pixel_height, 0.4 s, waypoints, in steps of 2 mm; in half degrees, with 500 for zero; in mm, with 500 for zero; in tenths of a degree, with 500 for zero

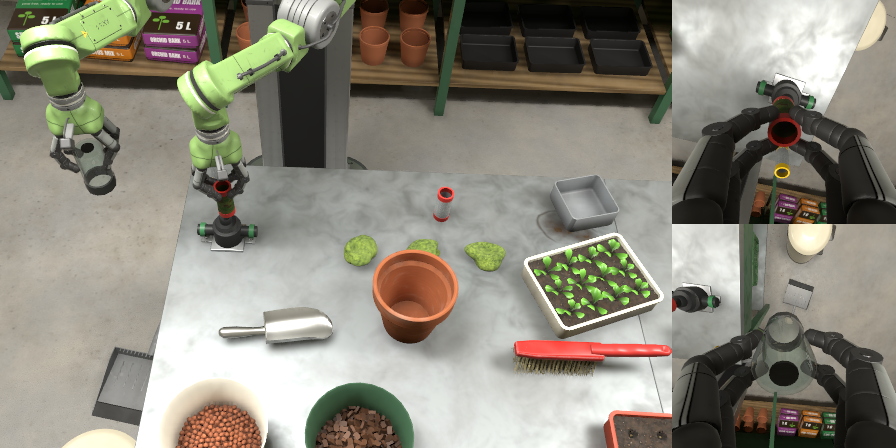R -438 991 881, 0 100 0, -99 0 -11, 39, tips 19 -27 145, 18 28 146, -18 26 146, -18 -25 145. L -201 1059 871, 0 100 -1, -97 0 -24, 9, tips 19 12 145, 18 -13 145, -18 -12 145, -18 13 145. Base. Camera 2110, 1 80 60, 100 -2 0

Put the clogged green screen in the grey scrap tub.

R091157560499500500485t499534484i502451471m502455475r502544477 L267178533501498500491t499491497i500514495m500512496r500486495 B500500500
